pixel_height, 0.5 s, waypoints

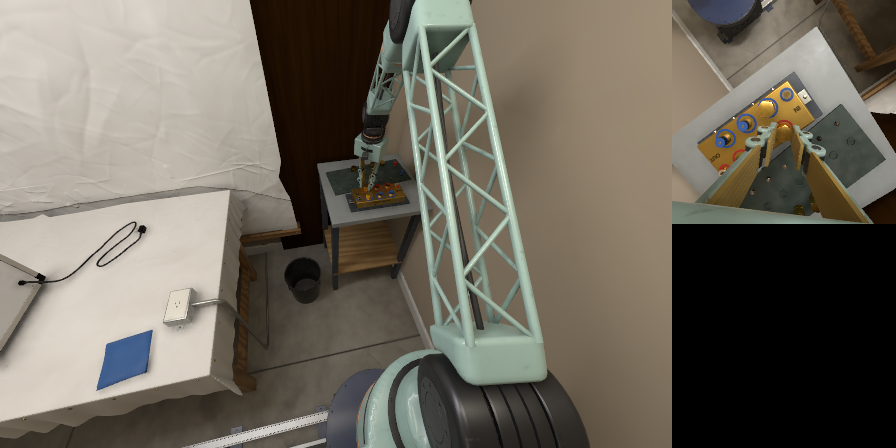R 146 770 895, 0 100 0, -85 0 53, 28. Camera 859, 0 77 64, 100 0 0

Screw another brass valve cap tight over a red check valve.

R366183089500594500491
